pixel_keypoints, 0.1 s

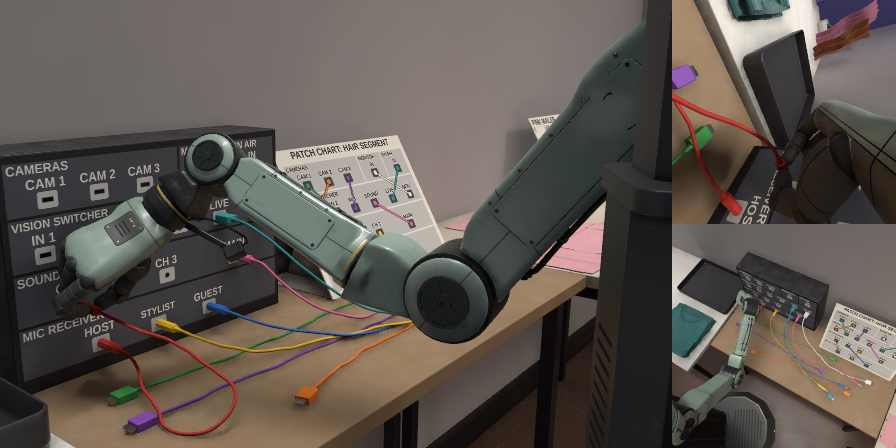R -329 114 923, -49 67 56, -62 17 -76, 1, tips 22 40 128, 24 68 131, 8 54 76, -13 52 67. Base. Camera 1205, 0 -98 -22

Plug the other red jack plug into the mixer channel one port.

R276539506254623503242628507t501509496i502492496m500500500r500500501 B500500500
